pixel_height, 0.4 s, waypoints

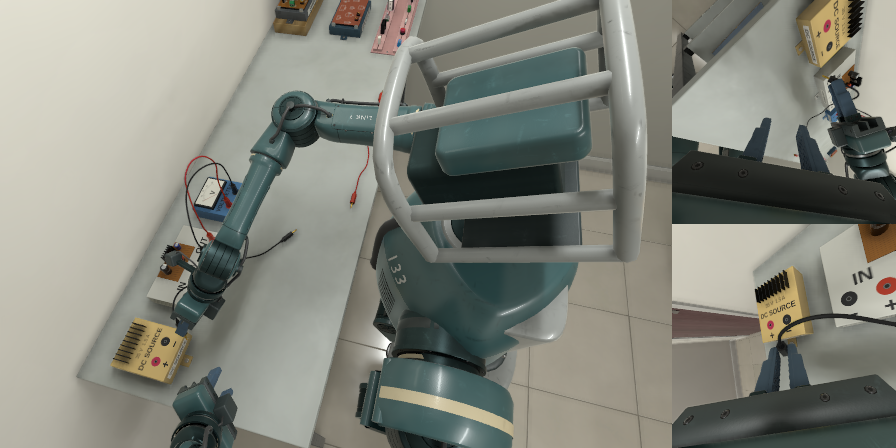R -355 798 234, -54 77 -35, 19 51 84, 12. L -251 759 115, -9 77 64, -38 -62 69, 36. Base. Camera 909, -5 86 51, 100 5 0

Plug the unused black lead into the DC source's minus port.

R167330104538471524488 L219384150 B500500500
